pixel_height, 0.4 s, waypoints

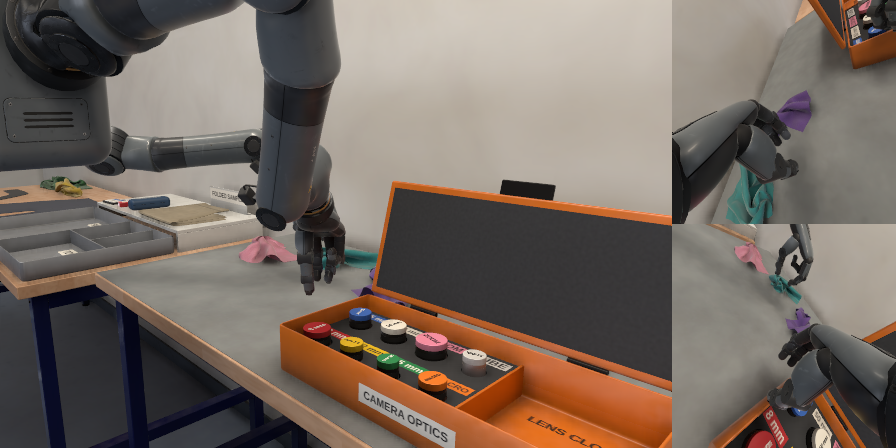R -34 279 855, 0 100 0, 30 1 96, 49, tips 17 14 124, 27 79 125, 6 79 125, -13 40 67. L -53 272 1164, 0 100 0, -98 0 21, 34, tips 17 -22 124, 26 -71 124, 6 -72 124, -13 -41 67. Camera 397, 0 21 98, 100 0 0

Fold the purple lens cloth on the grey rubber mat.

R314272119500500500499t500499500i500501500m500500500r500500500 L361261068500510499501t500500500i500500500m500500500
